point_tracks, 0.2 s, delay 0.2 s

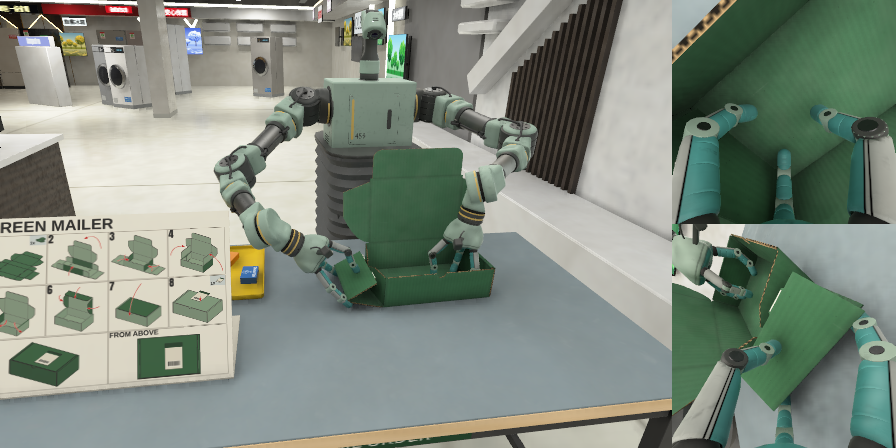R 36 118 1021, 82 45 36, -55 81 23, 103, tips 0 -12 148, 71 42 146, -71 42 146. L 290 127 1078, -20 91 37, -98 -17 -13, 69, tips 0 42 146, 37 -21 147, -37 -21 146. Base. Camera 553, 2 -92 -39
0: (307.9, 250.5, 0.979)
1: (364.2, 251.8, 1.007)
2: (335.9, 291.6, 1.035)
3: (0.000, -0.012, 0.148)
4: (0.071, 0.042, 0.146)
5: (-0.071, 0.042, 0.146)
10: (464.4, 230.6, 1.034)
11: (432.9, 270.7, 1.072)
12: (465.8, 275.9, 1.084)
13: (0.000, 0.042, 0.146)
14: (0.037, -0.021, 0.147)
15: (-0.037, -0.021, 0.146)
base: (0.000, 0.000, 0.000)

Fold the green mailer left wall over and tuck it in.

0: (306.8, 249.3, 0.974)
1: (363.1, 244.8, 0.998)
2: (342.2, 284.7, 1.029)
3: (0.000, 0.000, 0.144)
4: (0.070, 0.040, 0.147)
5: (-0.071, 0.041, 0.147)
10: (464.2, 236.8, 1.042)
11: (429.9, 275.4, 1.079)
12: (466.7, 281.9, 1.093)
14: (0.049, -0.029, 0.149)
15: (-0.039, -0.019, 0.149)
